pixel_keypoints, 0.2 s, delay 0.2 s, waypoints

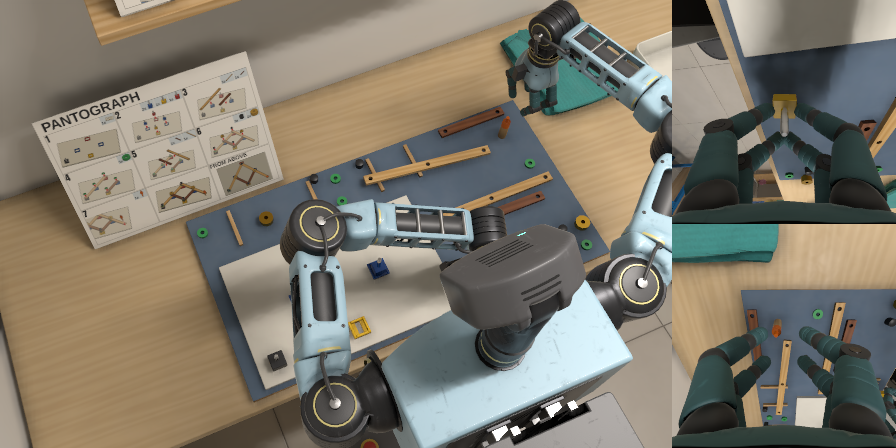R 388 -255 1525, 1 44 90, 39 82 -41, 31, tips 19 -24 131, 19 24 131, -19 23 131, -19 -23 131. L 301 95 1467, 21 37 90, -28 -86 42, 19, tips 19 18 130, 19 -17 131, -19 -5 130, -19 6 130. Base. Camera 2242, -1 -44 -90

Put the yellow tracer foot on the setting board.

R702256500683300499694324501t500501500i500500500m500500500r500500500 L631547493634573490636591493t500490497i500515494m500513492r500486493 B500500500
